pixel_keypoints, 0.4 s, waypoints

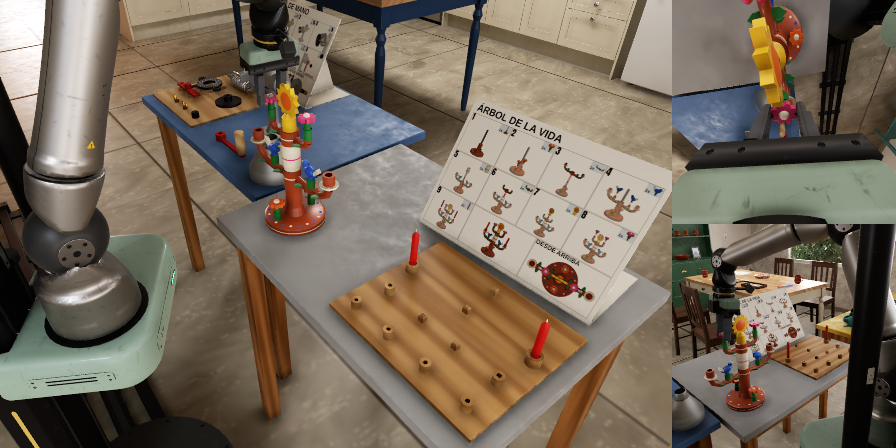R -139 -267 1078, -7 73 68, -83 33 -44, 35. Base. Camera 1514, -1 -80 -60

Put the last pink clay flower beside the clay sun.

R433230500448306502421317498 B500500500
